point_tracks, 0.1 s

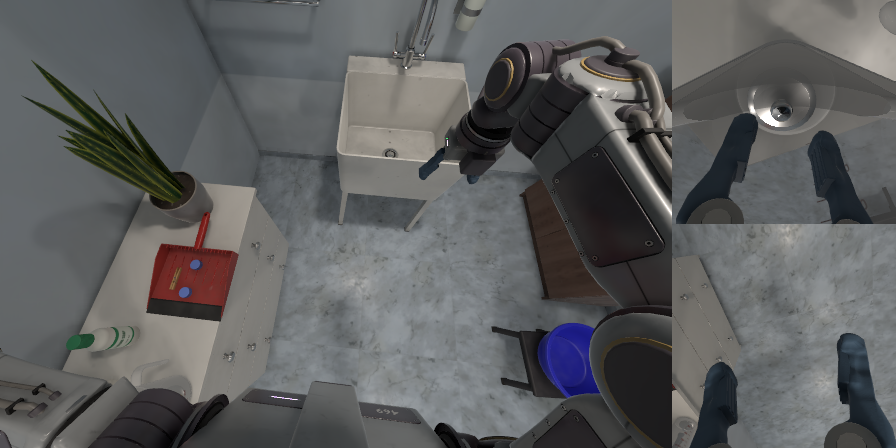R 204 -91 405, 0 36 93, 99 10 -4, 72. L -452 463 561, 0 36 93, 72 -65 25, 38. Base. Camera 1584, 0 -36 -93
0: (490.7, 120.3, 0.293)
1: (422.1, 170.5, 0.407)
2: (473.6, 175.0, 0.403)
10: (109.3, 432.2, 0.449)
11: (164.8, 398.0, 0.568)
12: (143.5, 417.7, 0.554)
base: (0.000, 0.000, 0.000)

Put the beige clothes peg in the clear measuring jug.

0: (490.7, 120.2, 0.293)
1: (422.1, 170.4, 0.407)
2: (473.6, 174.9, 0.403)
10: (84.3, 445.8, 0.404)
11: (150.2, 405.5, 0.523)
12: (126.7, 427.2, 0.509)
